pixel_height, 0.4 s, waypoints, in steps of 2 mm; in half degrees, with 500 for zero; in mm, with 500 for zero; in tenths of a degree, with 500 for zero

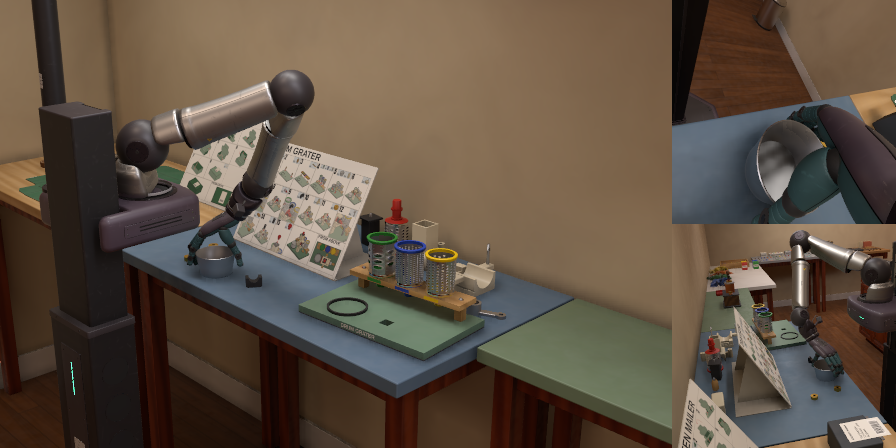R -307 847 2175, 0 100 0, -99 0 10, 96, tips 16 -17 120, 21 111 121, 4 98 125, -12 98 122, -28 105 102. Base. Camera 1759, 0 32 95, 100 0 0

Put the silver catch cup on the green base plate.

R214261456500500500492t500517504i499492502m500495500r500502500l500500500
